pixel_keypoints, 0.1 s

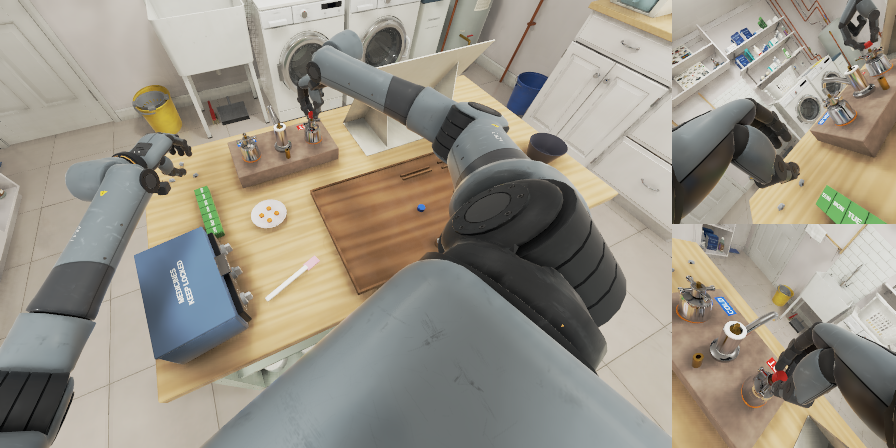R -72 -332 801, -2 55 84, -69 -61 39, 12, tips 16 31 123, 25 61 124, 6 59 124, -14 42 56. L -389 -158 686, 4 10 99, -8 99 -10, 32, tips 17 -23 124, 26 -71 125, 6 -71 124, -15 -71 121. Base. Head -40 57. Camera 634, 0 -55 -83

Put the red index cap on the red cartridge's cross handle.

R472270501476334503472330498t502517495i499491497m500494497r500500500 L313377501345422500348389501t500500500i500500500m500501500r500500500 B500500500
